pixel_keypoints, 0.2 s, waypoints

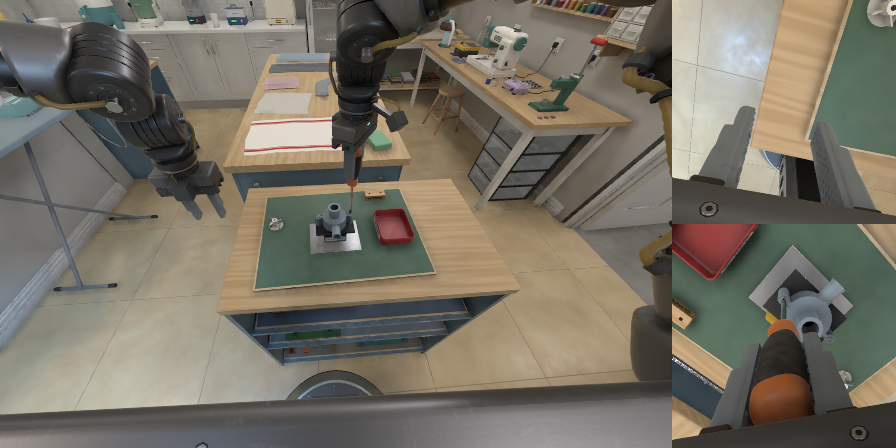R 39 -124 502, 1 65 76, -48 67 -56, 29. L -289 -26 512, 0 65 76, 100 -7 7, 43. Base. Head -2 50. Camera 568, 0 -65 -76

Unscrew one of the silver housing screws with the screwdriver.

R520337508516414491516422520 L346416502 B500500500
